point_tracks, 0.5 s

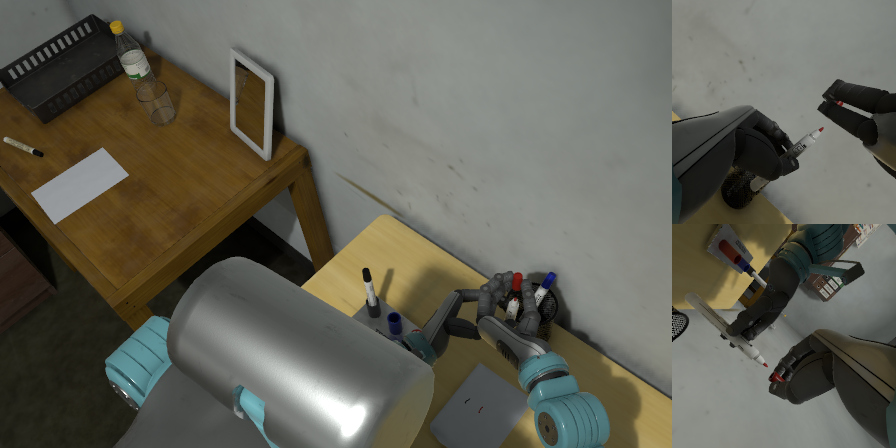R 265 91 956, 35 -76 55, -92 -17 35, 9, tips 15 34 125, 21 58 125, 5 57 126. L 272 145 1029, 99 2 -15, -10 85 -52, 11, tips 15 -33 124, 21 -59 125, 4 -59 125. Base. Camera 1836, -16 -61 -78
0: (497.5, 355.3, 0.890)
1: (524.5, 286.6, 0.951)
2: (504.6, 282.6, 0.961)
3: (0.015, 0.034, 0.125)
4: (0.021, 0.058, 0.125)
5: (0.005, 0.057, 0.126)
10: (429.8, 311.3, 1.048)
11: (506.4, 323.4, 1.021)
12: (505.6, 305.4, 1.037)
13: (0.015, -0.033, 0.124)
14: (0.021, -0.059, 0.125)
15: (0.004, -0.059, 0.125)
base: (0.000, 0.000, 0.000)

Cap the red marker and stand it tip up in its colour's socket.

0: (497.5, 355.4, 0.890)
1: (521.4, 286.1, 0.953)
2: (507.6, 283.3, 0.960)
3: (0.015, 0.050, 0.119)
4: (0.020, 0.048, 0.121)
5: (0.005, 0.050, 0.123)
10: (432.5, 310.5, 1.052)
11: (509.1, 316.1, 1.023)
12: (508.3, 305.0, 1.035)
13: (0.015, -0.045, 0.121)
14: (0.021, -0.054, 0.123)
15: (0.005, -0.055, 0.123)
